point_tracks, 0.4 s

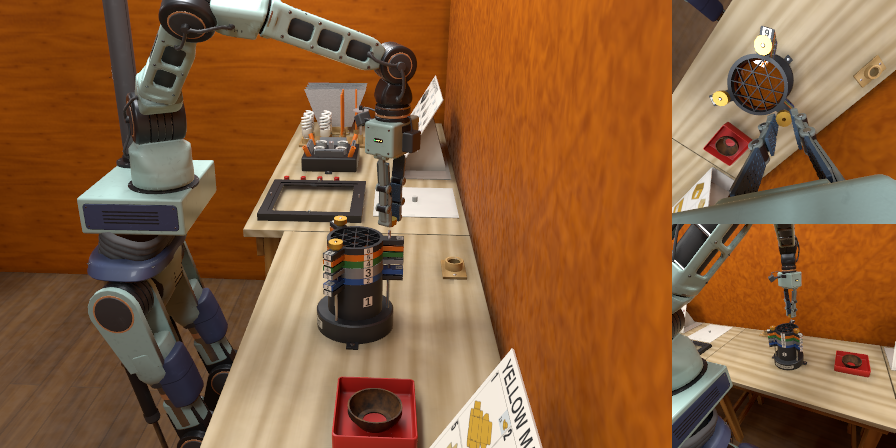R 103 -22 1254, 1 92 39, 58 -32 75, 24. Base. Camera 718, -1 -92 -39
0: (390.8, 150.7, 1.207)
1: (383.2, 215.0, 1.237)
2: (395.1, 207.9, 1.270)
base: (0.000, 0.000, 0.000)

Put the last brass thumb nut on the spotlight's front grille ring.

0: (390.3, 152.0, 1.208)
1: (384.2, 215.4, 1.242)
2: (393.5, 209.9, 1.268)
